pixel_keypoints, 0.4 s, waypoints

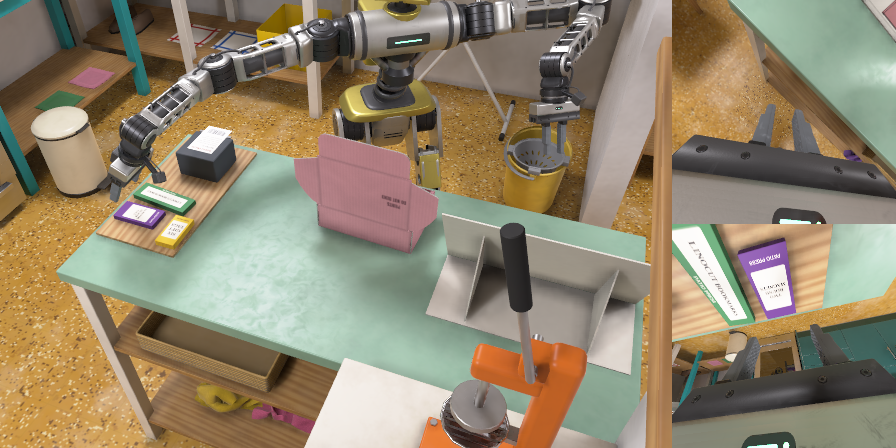R -521 -92 1494, -41 53 74, -36 65 -67, 71. L 553 -189 1537, 10 95 30, -98 14 -11, 25. Base. Camera 1062, -2 -72 -69

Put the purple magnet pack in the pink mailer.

R309438541311463537290496539 L716316500
